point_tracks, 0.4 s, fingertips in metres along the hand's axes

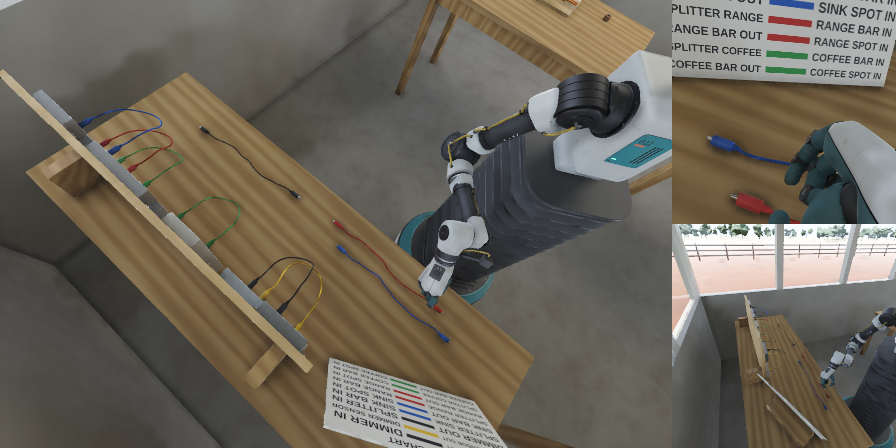R 313 225 975, 23 62 75, -65 67 -35, 12, tips 17 28 107, 17 67 108, 7 43 74, -10 40 66, -22 40 59. Base. Camera 1009, 11 -38 -92
0: (437.9, 277.3, 0.885)
1: (440.3, 292.6, 0.981)
2: (434.6, 300.5, 0.969)
3 thumb: (0.017, 0.028, 0.107)
4 index: (0.017, 0.067, 0.108)
5 middle: (0.007, 0.043, 0.074)
6 ring: (-0.010, 0.040, 0.066)
7 little: (-0.022, 0.040, 0.059)
base: (0.000, 0.000, 0.000)

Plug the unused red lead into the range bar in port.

0: (438.3, 277.9, 0.888)
1: (440.9, 292.9, 0.984)
2: (435.4, 300.9, 0.972)
4 index: (0.018, 0.067, 0.108)
7 little: (-0.022, 0.040, 0.058)
